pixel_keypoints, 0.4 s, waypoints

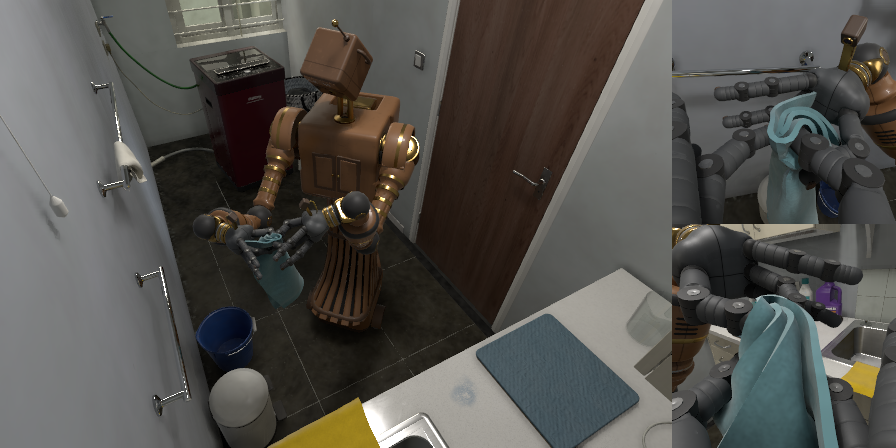R -174 70 1074, 91 27 -31, -41 62 -67, 5, tips 0 -33 144, 23 86 142, 0 -10 141, -23 86 142. L -159 44 1051, -91 40 8, -23 -66 72, 5, tips 0 10 145, 23 -84 143, 0 -12 146, -23 -77 145. Camera 1998, -1 -74 -67

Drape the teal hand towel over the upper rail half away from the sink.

R403517500440532498437538503t500519495i500503498m500481487r500503498 L482496500442520496443526502t500478488i500495497m500532481r500500500
